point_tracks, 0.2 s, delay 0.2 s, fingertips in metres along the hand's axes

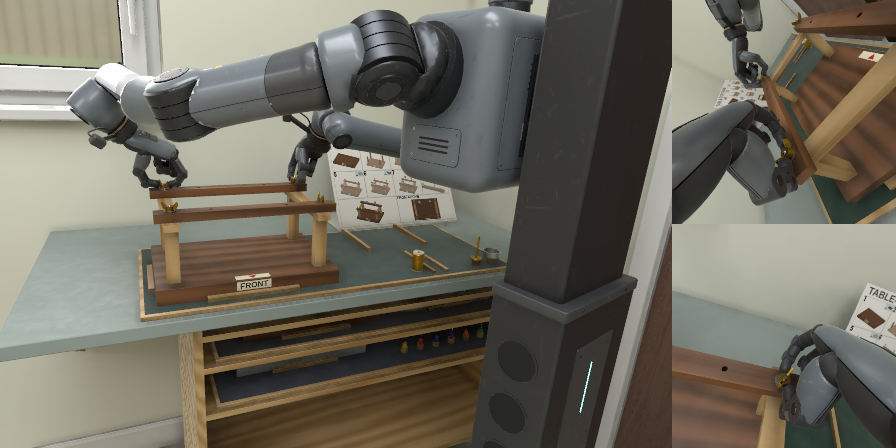R -104 -101 1159, -32 92 20, -15 -26 95, 5, tips 10 31 106, 25 60 109, 6 45 63, -14 43 56. L -383 -83 1054, -5 82 56, -94 15 -30, 6, tips 19 -31 106, 25 -61 109, 6 -45 63, -14 -43 56. Base. Camera 432, 4 -96 -29
0: (308.0, 135.0, 1.135)
1: (293.1, 182.8, 1.148)
2: (292.5, 181.0, 1.171)
3 thumb: (0.010, 0.031, 0.106)
4 index: (0.025, 0.060, 0.109)
5 middle: (0.006, 0.045, 0.063)
6 ring: (-0.014, 0.043, 0.056)
10: (154.3, 135.8, 0.986)
11: (157.5, 186.5, 1.050)
12: (169.5, 185.0, 1.057)
13 thumb: (0.019, -0.031, 0.106)
14 index: (0.025, -0.061, 0.109)
15 middle: (0.006, -0.045, 0.063)
16 ring: (-0.014, -0.043, 0.056)
base: (0.000, 0.000, 0.000)

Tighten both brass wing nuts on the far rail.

0: (307.2, 124.8, 1.130)
1: (293.8, 173.8, 1.136)
2: (291.7, 171.5, 1.168)
3 thumb: (0.015, 0.025, 0.107)
4 index: (0.026, 0.068, 0.109)
5 middle: (0.006, 0.044, 0.070)
6 ring: (-0.014, 0.042, 0.061)
10: (165.1, 130.5, 0.985)
11: (155.9, 181.5, 1.036)
12: (165.2, 178.4, 1.057)
13 thumb: (0.018, -0.031, 0.107)
14 index: (0.025, -0.062, 0.109)
15 middle: (0.006, -0.044, 0.068)
16 ring: (-0.014, -0.042, 0.061)
